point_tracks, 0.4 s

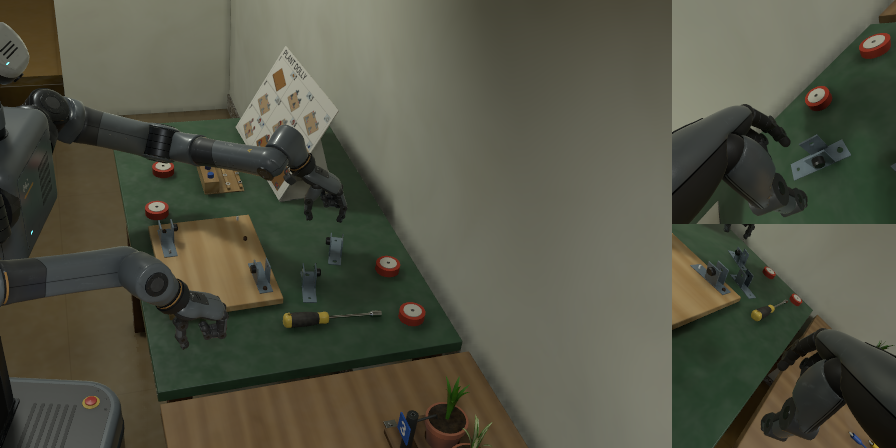R -256 218 1524, -8 81 58, 89 -20 40, 37, tips 17 9 123, 27 83 125, 6 44 75, -13 40 66. L -28 -23 1963, -8 81 58, -99 1 -15, 38, tips 17 -9 124, 27 -83 125, 6 -44 75, -13 -40 66. Base. Camera 2022, 9 -81 -58
0: (201.5, 288.8, 1.454)
1: (188.3, 339.9, 1.513)
2: (216.8, 332.2, 1.536)
3: (0.017, 0.009, 0.123)
4: (0.027, 0.083, 0.125)
5: (0.006, 0.044, 0.075)
6: (-0.013, 0.040, 0.066)
10: (327.4, 173.0, 1.893)
11: (312.4, 214.0, 1.959)
12: (335.4, 213.7, 1.968)
13: (0.017, -0.009, 0.124)
14: (0.027, -0.083, 0.125)
15: (0.006, -0.044, 0.075)
16: (-0.013, -0.040, 0.066)
base: (0.000, 0.000, 0.000)

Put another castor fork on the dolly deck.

0: (186.4, 309.5, 1.397)
1: (173.0, 362.7, 1.453)
2: (202.3, 353.1, 1.480)
3: (0.017, 0.010, 0.123)
10: (337.6, 179.8, 1.881)
11: (322.7, 221.2, 1.946)
12: (345.6, 219.8, 1.958)
13: (0.017, -0.008, 0.124)
15: (0.006, -0.044, 0.074)
